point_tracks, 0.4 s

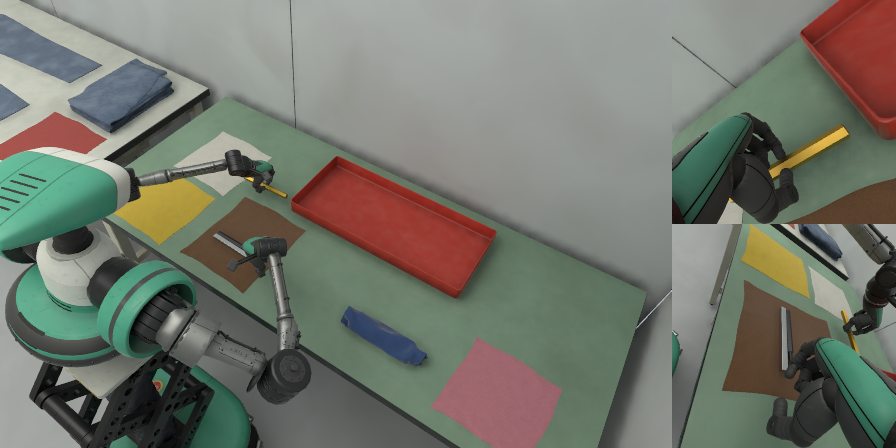R -232 125 1469, -2 66 76, -53 -65 55, 15, tips 17 26 106, 17 68 108, 6 44 74, -10 40 66, -21 39 59. L -241 -125 1741, 1 64 77, -48 68 -56, 5, tips 18 -32 107, 18 -59 108, 6 -45 62, -10 -43 55, -22 -42 51. Base. Camera 1274, 3 -65 -76
0: (250.2, 240.1, 1.379)
1: (257.2, 270.5, 1.460)
2: (251.9, 262.2, 1.479)
3: (0.017, 0.026, 0.106)
4: (0.017, 0.068, 0.108)
5: (0.006, 0.044, 0.074)
6: (-0.010, 0.040, 0.066)
7: (-0.021, 0.039, 0.059)
10: (260.4, 160.6, 1.649)
11: (262.6, 188.7, 1.734)
12: (266.6, 184.1, 1.748)
13: (0.018, -0.032, 0.107)
14: (0.018, -0.059, 0.108)
15: (0.006, -0.045, 0.062)
16: (-0.010, -0.043, 0.055)
17: (-0.022, -0.042, 0.051)
base: (0.000, 0.000, 0.000)

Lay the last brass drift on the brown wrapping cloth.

0: (250.0, 240.2, 1.378)
1: (257.1, 270.6, 1.460)
2: (251.8, 262.2, 1.479)
4: (0.017, 0.067, 0.108)
6: (-0.010, 0.041, 0.066)
10: (252.5, 172.1, 1.604)
11: (256.4, 198.8, 1.694)
12: (259.9, 194.8, 1.704)
13: (0.017, -0.038, 0.103)
14: (0.020, -0.049, 0.101)
